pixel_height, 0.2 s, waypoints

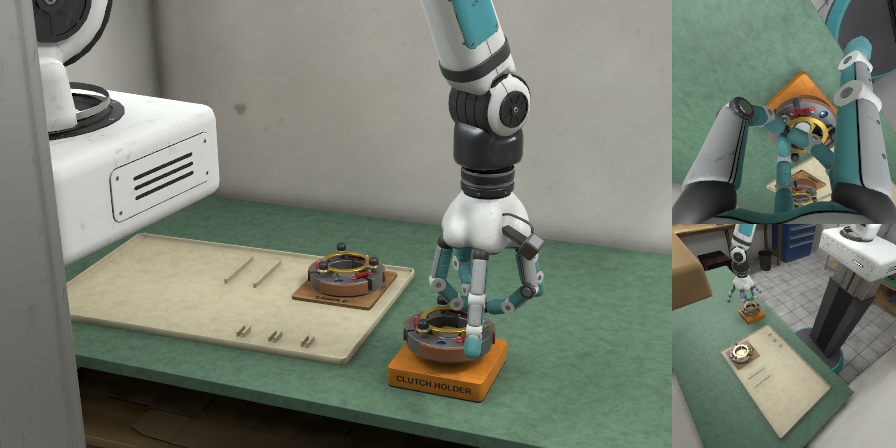R 159 577 1183, 0 100 0, -85 0 53, 8, tips 0 -12 132, 97 -31 142, 7 10 132, -7 10 132, -90 -29 145. Base. Camera 667, -1 37 93, 100 2 0

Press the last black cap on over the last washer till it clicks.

R482316082500500500492t500509493i504499498m494493494r506493494l500500500
